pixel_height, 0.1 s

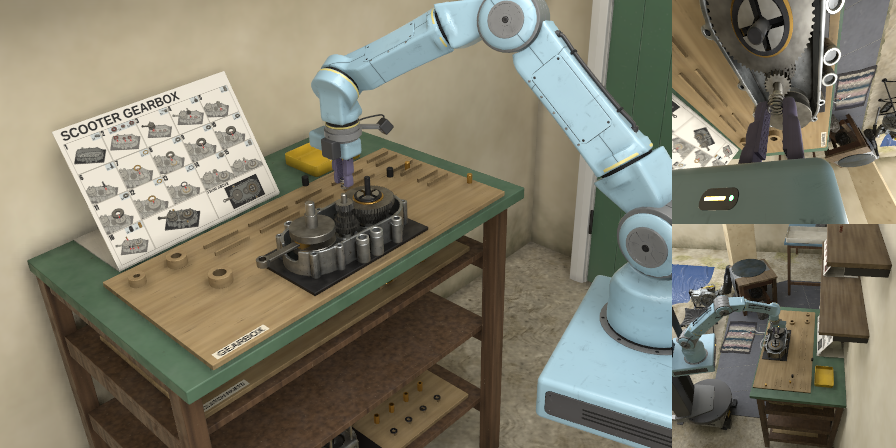R -32 688 1365, 0 100 0, 68 0 -73, 16. Camera 847, -4 50 87, 100 8 0

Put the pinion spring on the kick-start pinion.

R345179158500500500493
